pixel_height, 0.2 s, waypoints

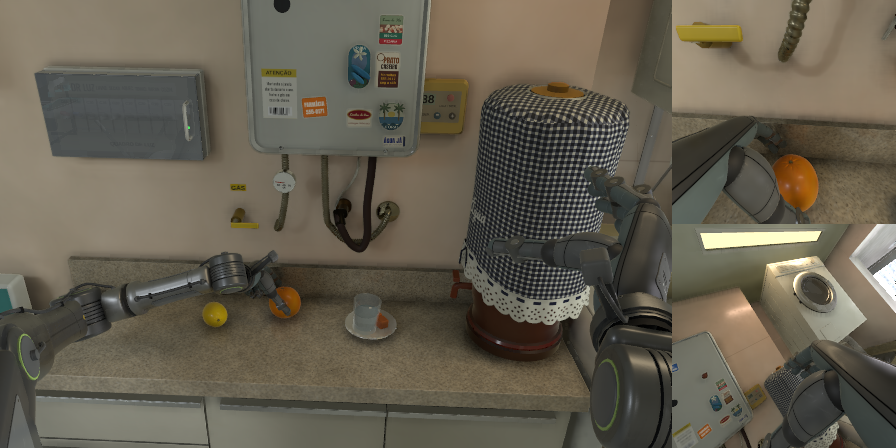R 230 249 531, -38 15 91, 82 -40 41, 114, tips 18 -13 147, 25 124 148, 5 125 149, -15 125 145, -33 123 122. L -133 797 1189, 52 82 22, 33 5 -94, 99, tips 18 1 148, 28 -115 150, 7 -116 149, -12 -48 78, -25 -46 70. Camera 854, 1 44 90, 100 -1 0

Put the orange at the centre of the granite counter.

R550213605500500500500 L283299042500500500493t500496500i500505500m500506500r500500501l500500500
